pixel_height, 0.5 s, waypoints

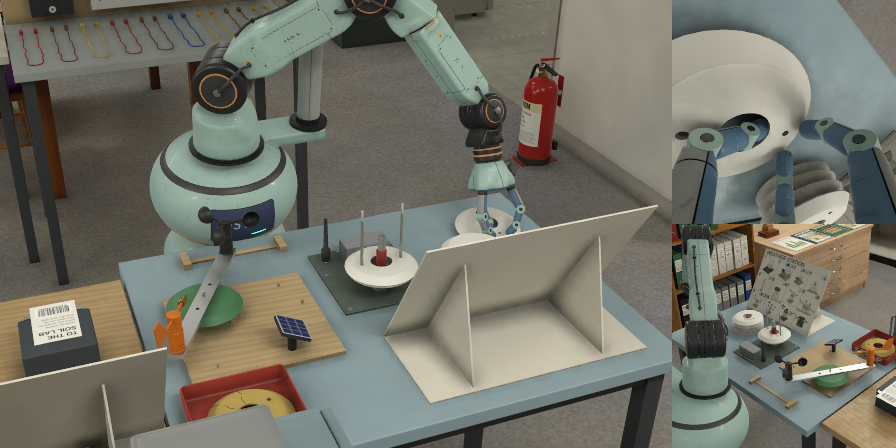R 337 956 1662, 15 93 -35, 34 -38 -86, 32, tips 0 -24 146, 21 14 146, -19 12 145. Base. Camera 979, 0 49 87, 100 0 0

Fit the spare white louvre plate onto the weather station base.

R496226033501500500483t500503499i495496498m504497499 B500500500
